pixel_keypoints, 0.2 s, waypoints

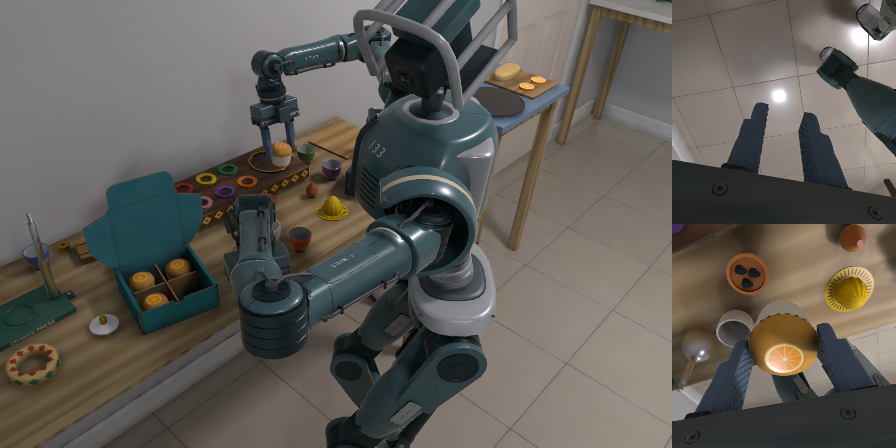R -139 -189 1561, 10 88 46, 78 -36 51, 55. L -146 150 1183, -4 81 58, 92 -20 34, 28. Base. Camera 980, 4 -80 -59

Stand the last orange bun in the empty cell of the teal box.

R426331464423409465444396466 L420543500 B500500500
